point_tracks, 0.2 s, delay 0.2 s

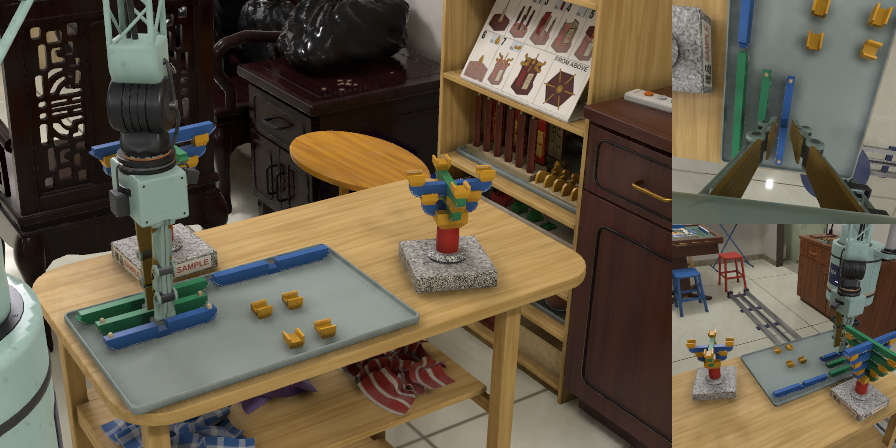R -290 124 1730, 0 90 43, 53 36 -77, 28. Base. Camera 923, -1 -90 -43
0: (152.4, 233.0, 1.679)
1: (152.5, 292.7, 1.749)
2: (164.0, 304.9, 1.712)
base: (0.000, 0.000, 0.000)

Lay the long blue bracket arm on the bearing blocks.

0: (154.1, 246.1, 1.687)
1: (154.0, 304.9, 1.757)
2: (165.5, 317.3, 1.721)
